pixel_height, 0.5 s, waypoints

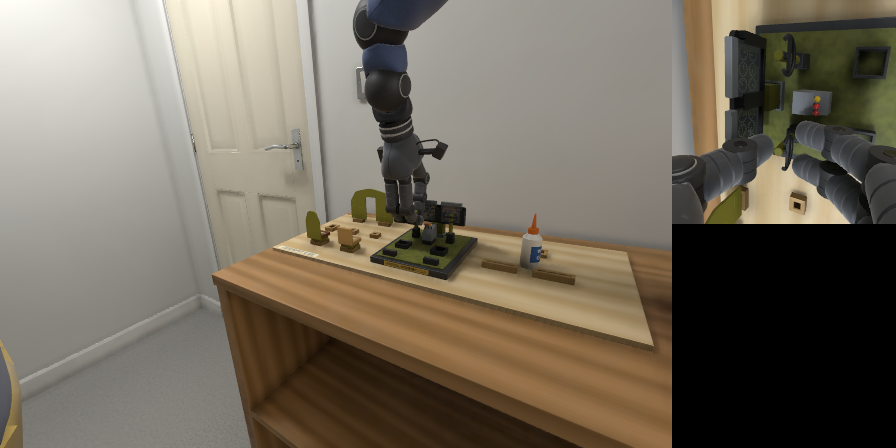R 159 187 644, 26 92 30, -58 39 -72, 16, tips 0 -20 177, 15 19 178, -15 18 178. Base. Camera 277, -2 30 95, 100 7 0

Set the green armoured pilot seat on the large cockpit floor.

R395192134494499505500t500500500i500500500m500499500 B500500500
